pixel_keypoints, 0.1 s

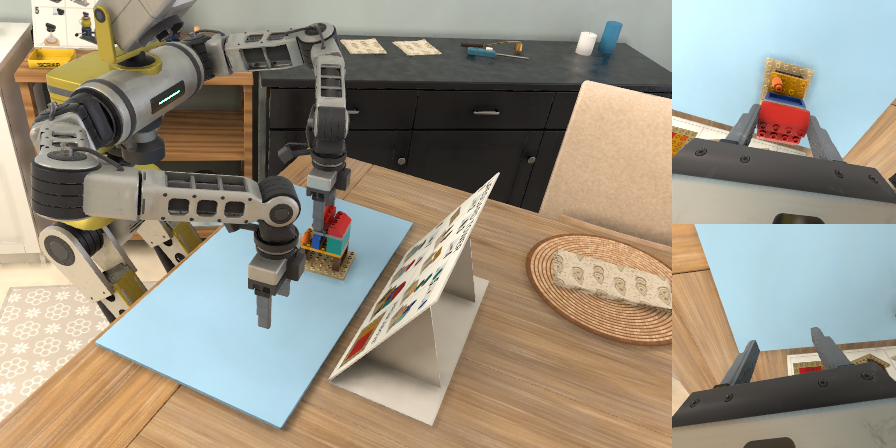R -104 136 1013, -8 81 58, 30 -53 79, 73. L -25 -20 1245, -8 81 58, 30 -53 79, 63. Base. Camera 835, 8 -81 -58

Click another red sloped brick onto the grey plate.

L492412501493473497483500504 B500500500
